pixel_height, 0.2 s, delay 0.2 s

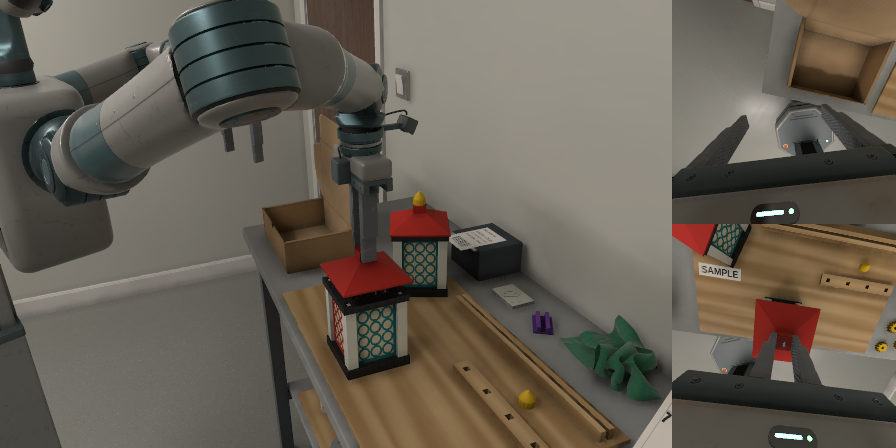R 24 413 828, 0 100 -1, 33 -1 -94, 25. L -255 396 1376, 0 100 0, 64 0 -77, 128. Base. Camera 633, -2 40 91, 100 5 0

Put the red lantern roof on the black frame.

R363253207501500500490 L242151238500500500500 B500500500
